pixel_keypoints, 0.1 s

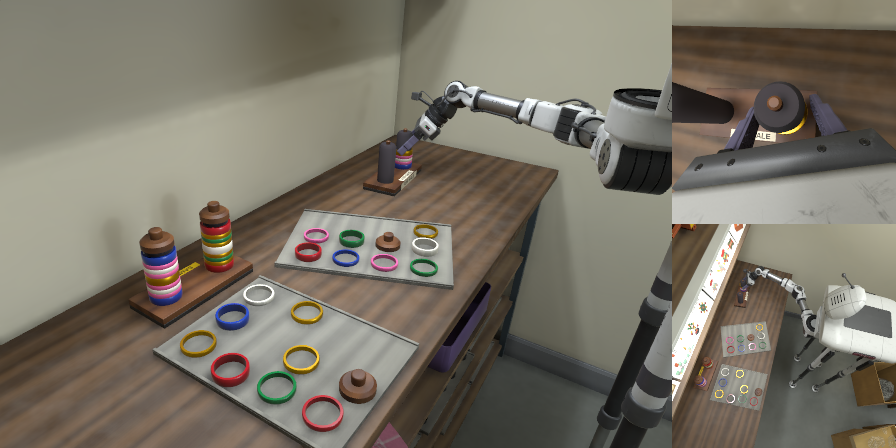R 210 -240 1525, -64 60 48, 23 -45 86, 69. Base. Camera 588, 3 -88 -47

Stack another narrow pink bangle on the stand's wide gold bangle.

R595333493 B500500500
